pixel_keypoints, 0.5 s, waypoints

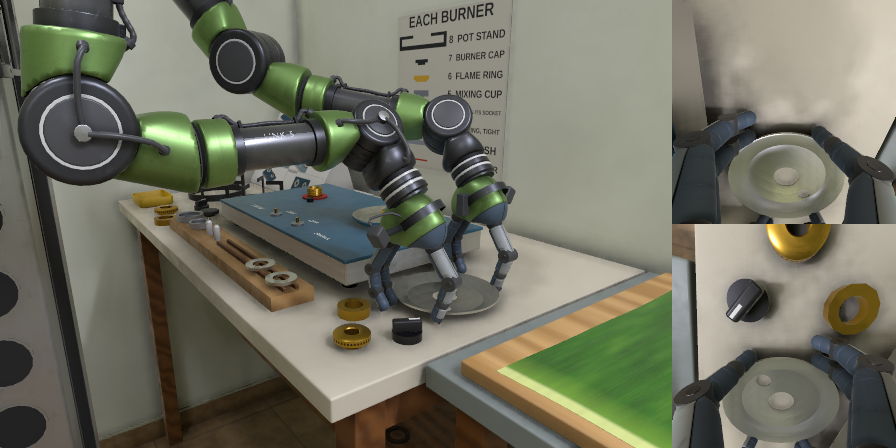R 103 109 689, 2 96 27, -78 -15 60, 60, tips 0 -39 145, 12 38 147, -12 38 147. L 218 77 791, 3 96 28, 56 21 -80, 61, tips 0 40 146, 12 -38 147, -12 -39 147. Base. Camera 1131, -3 -96 -27

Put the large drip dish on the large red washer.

R579483504605621502551599505t500501500m500500500 L639455493655578495617558491t500500500i500499500m500502500 B500500500
